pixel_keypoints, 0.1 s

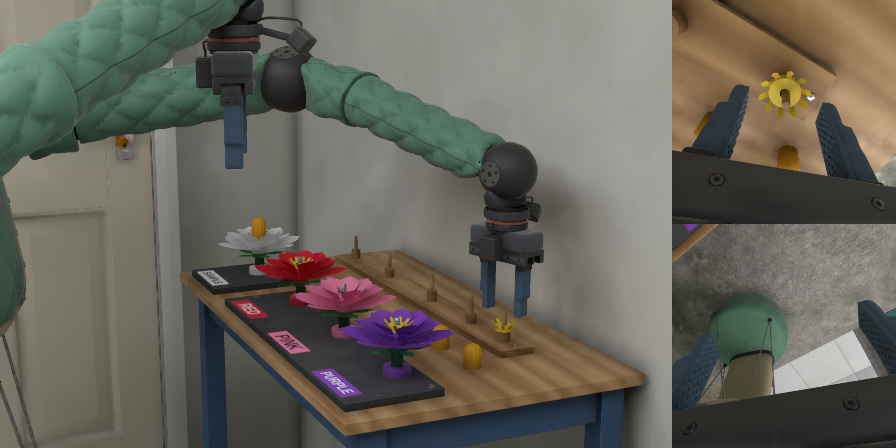R -121 -89 1357, 1 98 21, 4 21 -98, 110. L 260 124 1730, 1 98 21, 64 16 -75, 54. Camera 565, -1 -98 -21

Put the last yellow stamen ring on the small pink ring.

R398241500403378500398402500 L668508500684628500648612500
